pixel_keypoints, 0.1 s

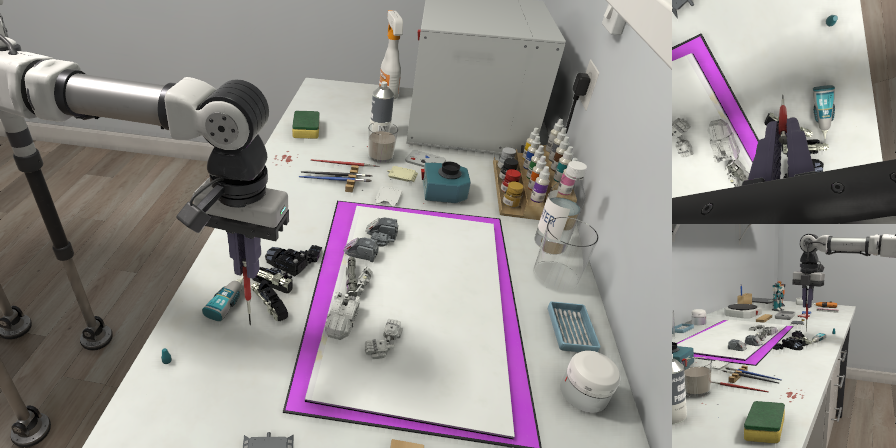R -123 58 727, -4 81 59, -96 -20 21, 8. Camera 611, 3 -80 -60

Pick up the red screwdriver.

R404446497417558498404554496
